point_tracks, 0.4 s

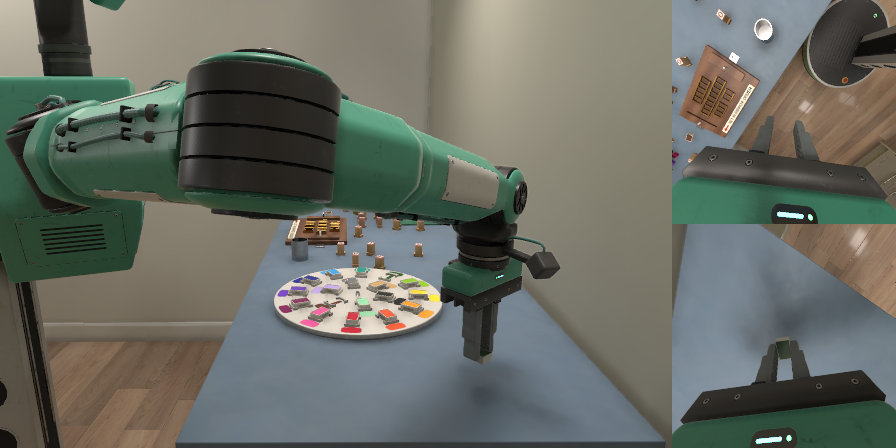R 191 164 675, 2 97 26, -78 17 -60, 18. L -211 -153 1250, 0 97 25, -91 11 -40, 30. Base. Camera 387, -1 -97 -25
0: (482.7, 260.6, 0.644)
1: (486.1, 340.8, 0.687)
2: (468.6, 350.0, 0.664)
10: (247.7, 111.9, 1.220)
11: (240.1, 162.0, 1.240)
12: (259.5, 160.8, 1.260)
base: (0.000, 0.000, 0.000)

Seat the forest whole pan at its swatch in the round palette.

0: (452.1, 222.1, 0.728)
1: (457.8, 297.6, 0.763)
2: (439.0, 300.8, 0.753)
10: (247.8, 112.1, 1.221)
11: (240.2, 162.1, 1.241)
12: (259.6, 160.9, 1.261)
